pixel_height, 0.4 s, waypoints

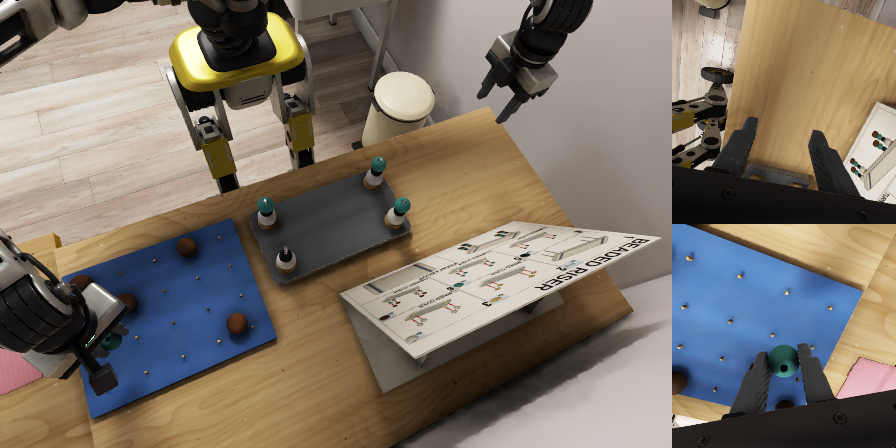R -274 652 77, -1 100 0, -55 -1 -83, 29. L 362 565 508, 0 100 0, 46 0 -89, 53. Base. Camera 740, 10 91 40, 99 -11 0

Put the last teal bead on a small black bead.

R186295111500449500495 L493104176
